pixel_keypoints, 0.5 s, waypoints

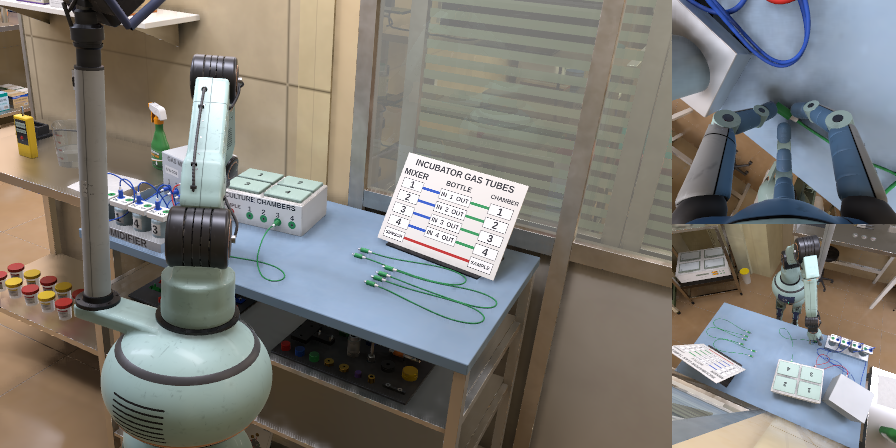R -376 55 1923, -30 83 47, 89 42 -17, 20, tips 0 -18 147, 15 9 147, -15 9 146. Base. Camera 897, 5 -91 -42

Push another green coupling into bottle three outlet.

R374478501t500500500i499499500m500500500
